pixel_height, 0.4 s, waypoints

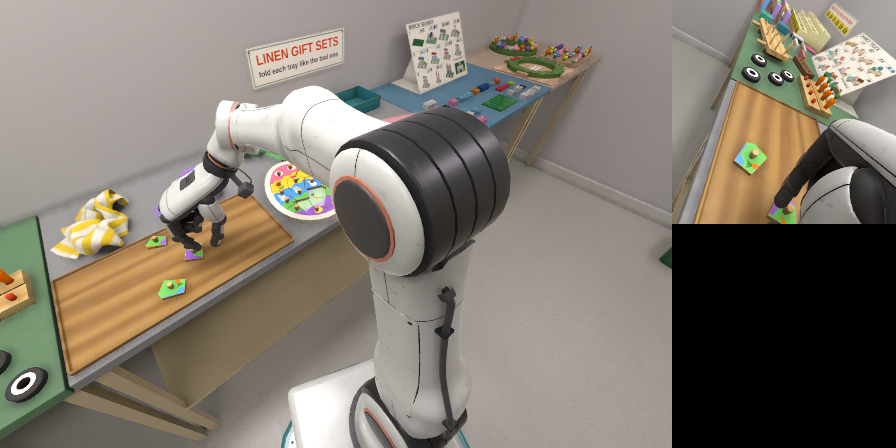R -305 509 411, -5 100 -1, -94 -5 -33, 7, tips 21 46 177, 22 87 179, 8 62 106, -14 57 94, -30 56 84. Base. Camera 583, 0 74 68, 100 0 0

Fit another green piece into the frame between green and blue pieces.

R167269067500499502499t500499500i500500500m500500500r500500500l500500499 B500500500
